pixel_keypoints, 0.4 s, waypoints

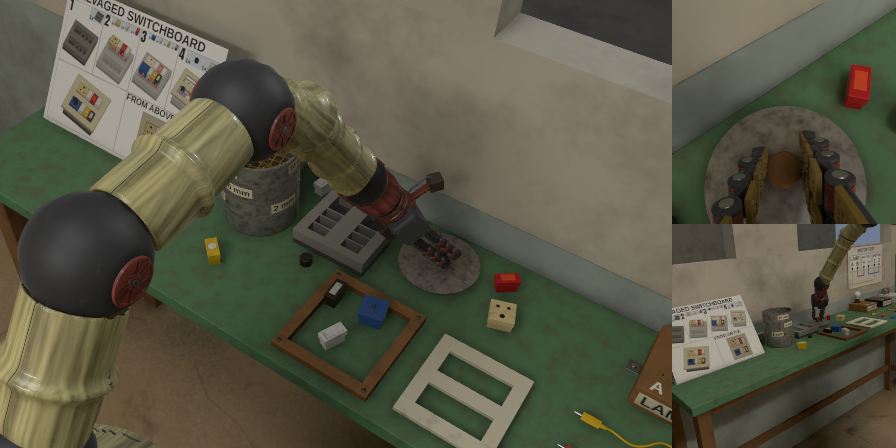R 194 44 1380, 56 41 72, 34 68 -65, 28. Camera 1056, 5 -70 -71

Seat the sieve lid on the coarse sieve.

R575447459605485456610497468
